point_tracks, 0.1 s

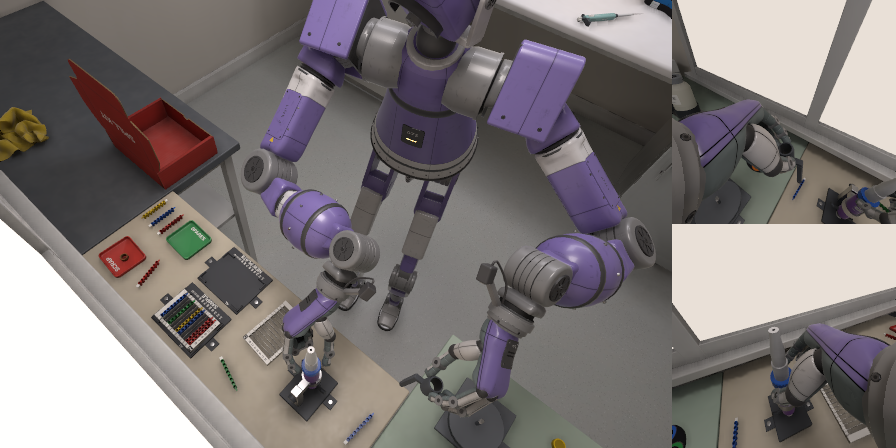R -46 253 751, 10 94 32, -98 16 -15, 26, tips 13 19 124, 16 74 126, 6 45 63, -10 43 56. L 154 245 635, -68 46 57, -10 -83 55, 20, tips 15 -29 124, 21 -65 125, 4 -64 126, -12 -60 122. Base. Camera 1737, 4 -55 -83
0: (301.1, 304.4, 0.713)
1: (321.9, 360.0, 0.755)
2: (297.2, 365.3, 0.748)
3: (0.013, 0.019, 0.124)
4: (0.016, 0.074, 0.126)
5: (0.006, 0.045, 0.063)
6: (-0.010, 0.043, 0.056)
10: (507.2, 361.8, 0.567)
11: (432.2, 369.5, 0.646)
12: (438.4, 396.7, 0.624)
13: (0.015, -0.029, 0.124)
14: (0.021, -0.065, 0.125)
15: (0.004, -0.064, 0.126)
16: (-0.012, -0.060, 0.122)
base: (0.000, 0.000, 0.000)

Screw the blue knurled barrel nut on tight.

0: (284.1, 311.5, 0.705)
1: (320.3, 355.1, 0.759)
2: (299.0, 370.4, 0.743)
3: (0.014, 0.018, 0.124)
4: (0.016, 0.075, 0.126)
5: (0.006, 0.044, 0.069)
6: (-0.010, 0.042, 0.061)
10: (507.2, 361.9, 0.567)
11: (433.4, 374.5, 0.642)
12: (437.3, 391.6, 0.628)
13: (0.016, -0.039, 0.122)
14: (0.021, -0.058, 0.123)
15: (0.004, -0.062, 0.124)
